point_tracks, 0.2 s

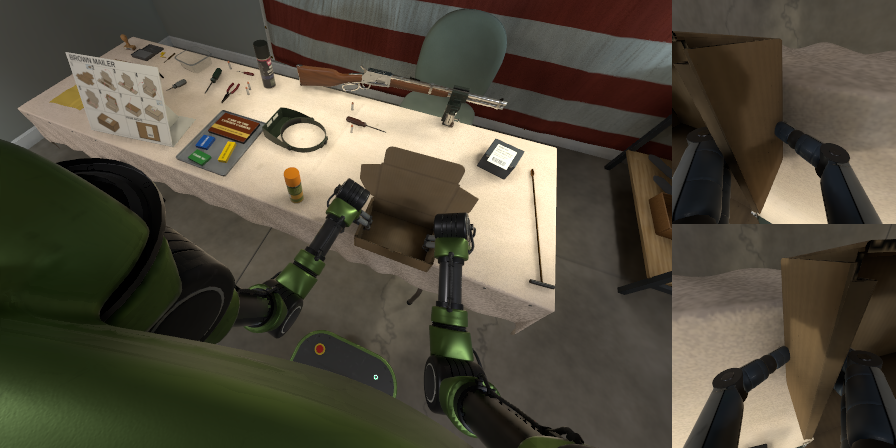R 333 84 864, -9 21 97, -92 -40 0, 10, tips 0 -1 141, 12 26 145, -12 26 145. L 86 -3 927, 44 40 81, -81 -21 55, 3, tips 0 -2 142, 12 -23 144, -12 -22 146. Base. Head 24 60. Camera 1563, 0 -50 -87
0: (454.6, 243.5, 0.747)
1: (439.3, 250.1, 0.864)
2: (431.1, 246.5, 0.864)
3: (0.000, -0.001, 0.141)
4: (0.012, 0.026, 0.145)
5: (-0.012, 0.026, 0.145)
10: (345.2, 207.3, 0.830)
11: (356.2, 221.6, 0.933)
12: (361.9, 223.0, 0.920)
13: (0.000, -0.002, 0.142)
14: (0.012, -0.023, 0.144)
15: (-0.012, -0.022, 0.146)
base: (0.000, 0.000, 0.000)
head: (0.420, 1.048)

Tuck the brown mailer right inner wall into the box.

0: (457.0, 243.9, 0.746)
1: (438.0, 249.0, 0.863)
2: (432.5, 246.5, 0.862)
3: (0.000, 0.015, 0.131)
4: (0.012, 0.014, 0.142)
5: (-0.012, 0.013, 0.142)
10: (345.6, 208.3, 0.833)
11: (356.7, 222.8, 0.935)
12: (361.6, 224.0, 0.924)
13: (0.000, -0.017, 0.134)
14: (0.012, -0.004, 0.136)
15: (-0.012, -0.001, 0.139)
head: (0.417, 1.048)
